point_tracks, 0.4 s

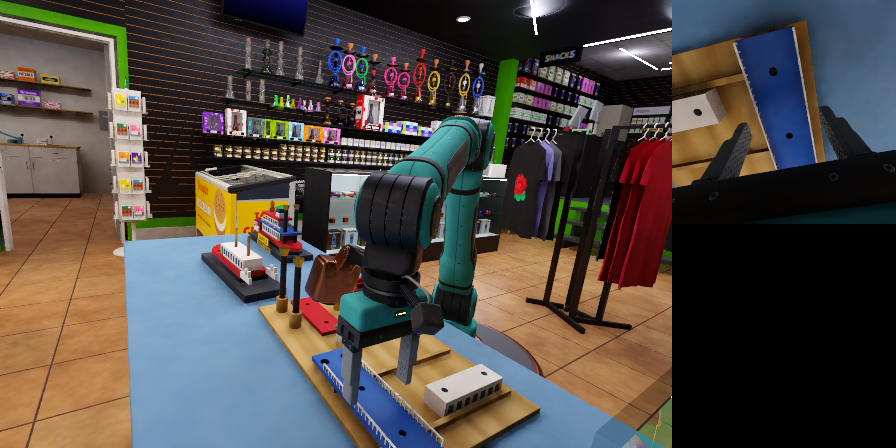R 55 203 436, -7 98 21, -86 5 -51, 76. Camera 344, 7 -98 -21
0: (387.4, 293.8, 0.411)
1: (405.9, 370.5, 0.460)
2: (346.4, 391.8, 0.411)

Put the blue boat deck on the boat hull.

0: (386.1, 307.4, 0.415)
1: (403.9, 382.0, 0.465)
2: (344.5, 403.6, 0.417)
